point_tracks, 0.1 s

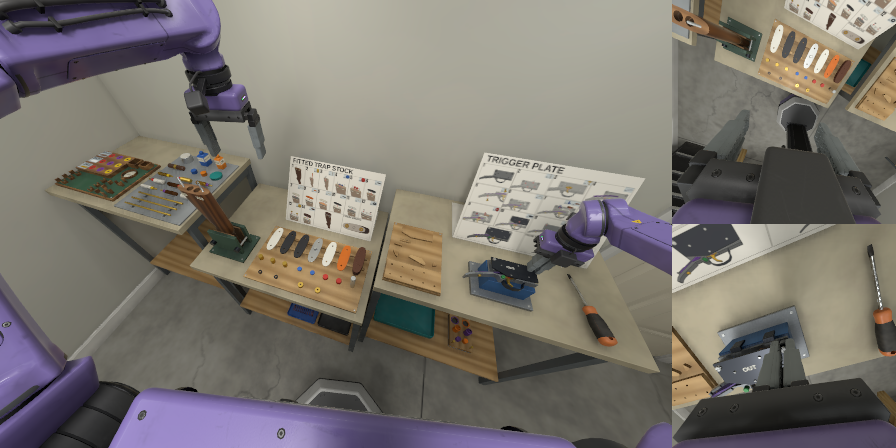R 563 122 636, 0 64 77, 90 34 -28, 8. L -215 -162 492, 0 64 77, 100 7 -6, 94. Base. Camera 1529, 0 -64 -77
0: (568.1, 241.3, 0.544)
1: (528.8, 264.1, 0.640)
2: (540.1, 268.0, 0.632)
10: (213.9, 88.4, 0.400)
11: (262.0, 150.2, 0.488)
12: (211.4, 147.5, 0.495)
base: (0.000, 0.000, 0.000)

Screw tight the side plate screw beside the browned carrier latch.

0: (568.1, 241.3, 0.544)
1: (531.0, 263.2, 0.642)
2: (537.8, 268.8, 0.630)
10: (214.0, 88.4, 0.400)
11: (262.0, 150.2, 0.488)
12: (211.5, 147.5, 0.495)
